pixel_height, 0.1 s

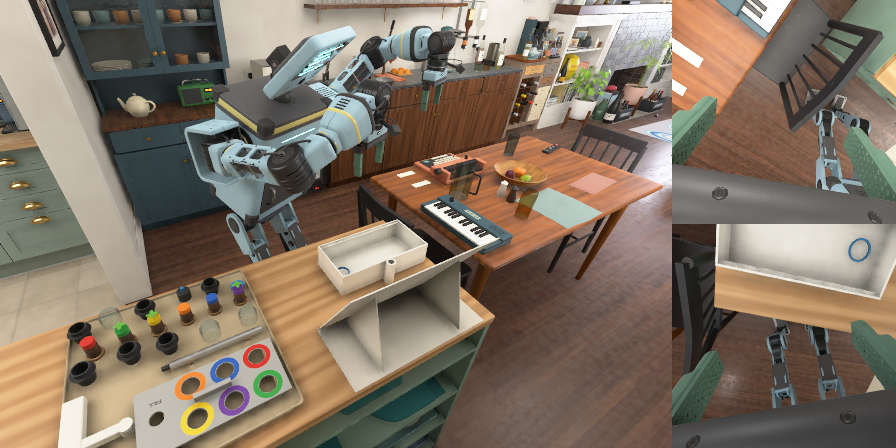R 106 449 936, 0 100 0, -59 0 -81, 110. L 365 368 1306, 0 100 0, -59 0 -81, 110. Base. Camera 756, 1 58 81, 100 -1 0

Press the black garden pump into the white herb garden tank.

R367167305501500500500 L429103389 B500500500
